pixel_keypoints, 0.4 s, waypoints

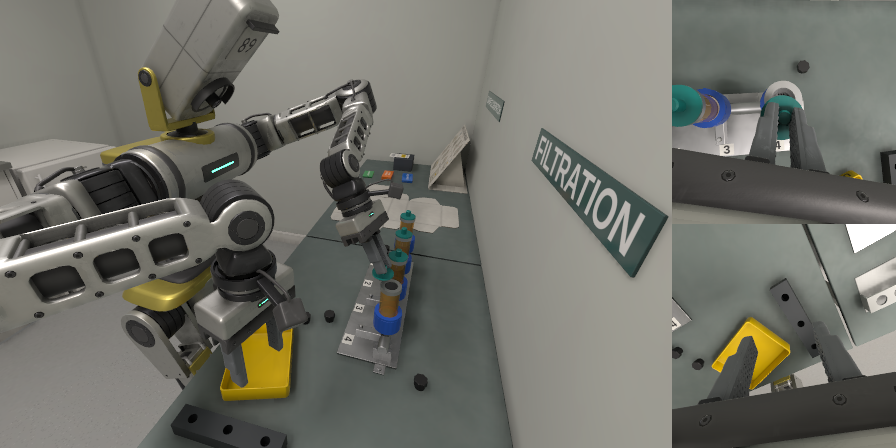R -103 176 417, -1 89 46, -54 38 -75, 55. L 93 82 633, 41 90 17, -54 39 -75, 13. Base. Camera 594, 1 -89 -46

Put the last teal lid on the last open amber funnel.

R411589500 L529486492550572495556562489 B500500500
